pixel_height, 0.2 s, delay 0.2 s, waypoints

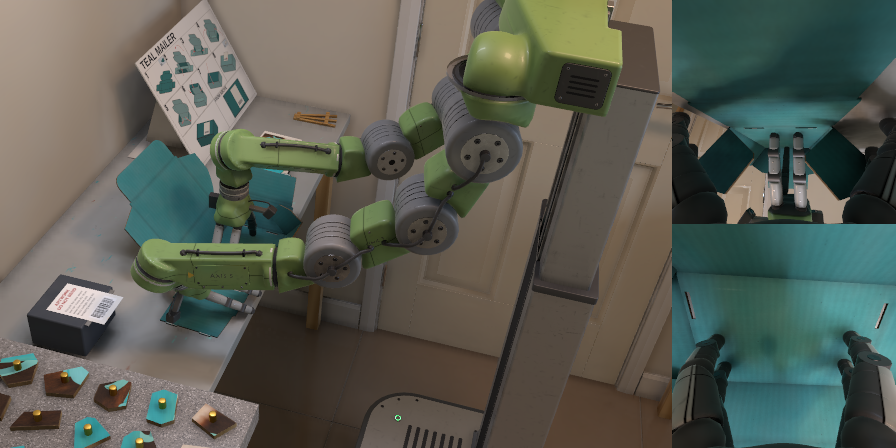R -136 1120 1358, -1 100 0, -24 0 -97, 126, tips 18 -74 147, 18 74 147, -18 74 147, -18 -74 147. L -169 1121 1239, 28 73 63, -92 0 40, 126, tips 19 101 127, 18 -101 129, -18 -102 129, -18 100 130. Base. Camera 1135, 5 61 79, 100 -7 0

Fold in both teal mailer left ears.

R234252003500499499499t499503501i500500500m500497501r500502501 L212284014500500499500t500500500i500499499m500500500r500504497 B500500500
